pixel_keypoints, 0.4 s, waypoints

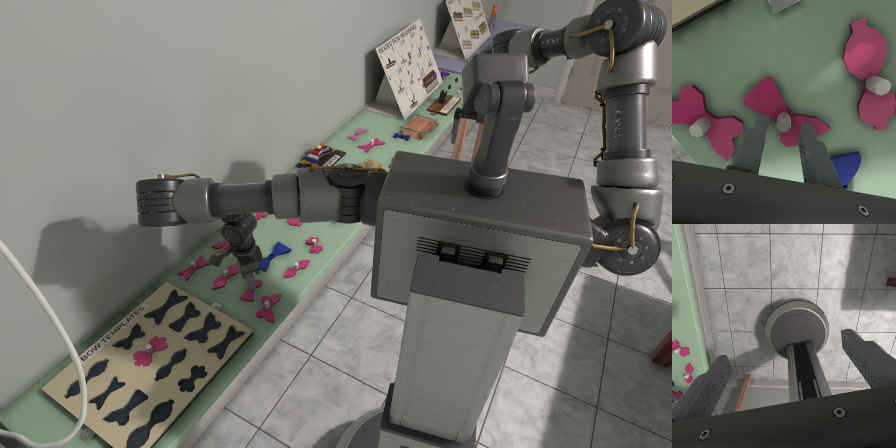R 376 -219 1214, 0 75 66, 96 19 -22, 110. L -252 165 1334, 1 75 66, -37 -61 70, 32. Base. Camera 1953, 0 -75 -66

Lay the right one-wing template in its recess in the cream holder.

R649314500 L409545508 B500500500
